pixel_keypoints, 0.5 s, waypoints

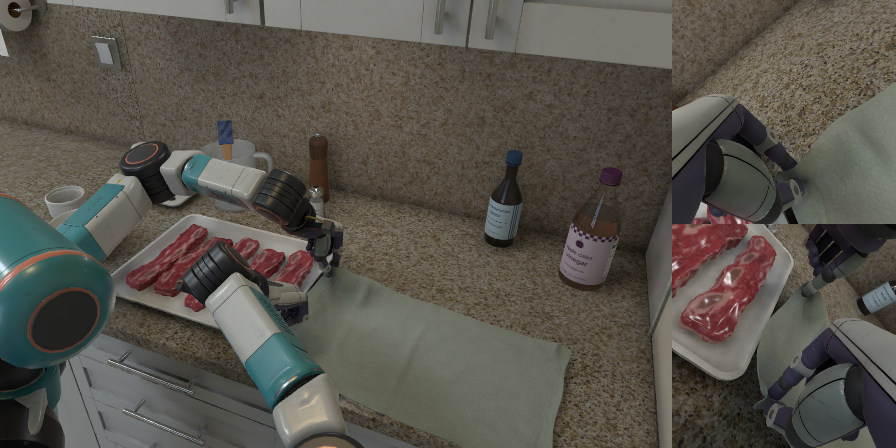R -93 184 914, 13 87 48, 50 -47 73, 0, tips 16 40 122, 21 55 121, 6 36 87, -8 31 78, -18 32 70. L -12 86 1073, 8 89 44, -51 42 -75, 0, tips 16 -40 122, 21 -55 121, 6 -37 87, -9 -32 78, -18 -32 70. Camera 698, 0 -85 -53

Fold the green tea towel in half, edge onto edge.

R418517456432615466439604465t500505498i499496498m500500500r500500500l501500500 L479428462483519470492509472t500494498i500505498m500500500r500500499l500500501
